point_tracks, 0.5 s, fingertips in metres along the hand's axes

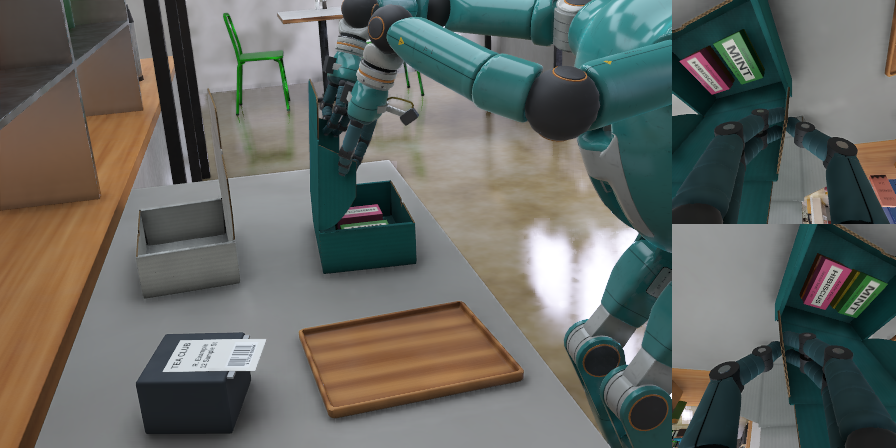R -10 -190 1505, -24 96 14, 46 24 -86, 0, tips 0 -9 144, 12 5 145, -12 7 146. L 17 -97 1255, -29 84 46, -27 40 -88, 0, tips 0 8 145, 12 -6 145, -12 -8 146. Base. Camera 550, -8 -93 -35
0: (344.9, 66.9, 1.488)
1: (327.7, 126.1, 1.513)
2: (332.2, 127.5, 1.496)
3 thumb: (0.000, -0.009, 0.144)
4 index: (0.012, 0.005, 0.145)
5 middle: (-0.012, 0.007, 0.146)
10: (367.4, 97.5, 1.199)
11: (343.5, 166.0, 1.246)
12: (346.6, 162.0, 1.264)
13 thumb: (0.000, 0.008, 0.145)
14 index: (0.012, -0.006, 0.145)
15 middle: (-0.012, -0.008, 0.146)
base: (0.000, 0.000, 0.000)

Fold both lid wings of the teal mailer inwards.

0: (353.0, 70.9, 1.470)
1: (335.8, 131.0, 1.495)
2: (337.3, 131.5, 1.475)
3 thumb: (0.000, 0.004, 0.138)
4 index: (0.012, -0.004, 0.141)
5 middle: (-0.012, -0.004, 0.141)
10: (373.6, 97.9, 1.222)
11: (350.8, 165.4, 1.269)
12: (349.8, 160.2, 1.286)
13 thumb: (0.000, -0.006, 0.138)
14 index: (0.012, 0.006, 0.140)
15 middle: (-0.012, 0.003, 0.141)
